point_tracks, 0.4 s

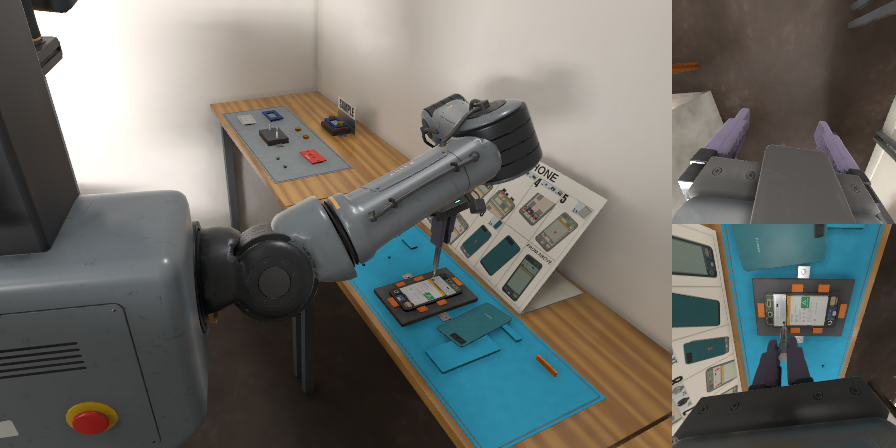R 232 32 1082, -3 83 55, -80 31 -51, 14. L -388 200 1134, -3 84 55, 98 -8 17, 94. Base. Camera 1572, 3 -84 -55
0: (448.1, 190.0, 1.016)
1: (444.9, 234.8, 1.091)
2: (434.3, 239.8, 1.074)
10: (159.0, 268.5, 1.068)
11: (193.1, 306.4, 1.143)
12: (141.9, 311.7, 1.124)
base: (0.000, 0.000, 0.000)

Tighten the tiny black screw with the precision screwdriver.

0: (447.7, 191.5, 1.017)
1: (444.7, 239.7, 1.080)
2: (433.3, 237.5, 1.086)
10: (158.9, 268.7, 1.068)
11: (192.9, 306.7, 1.143)
12: (141.8, 312.0, 1.124)
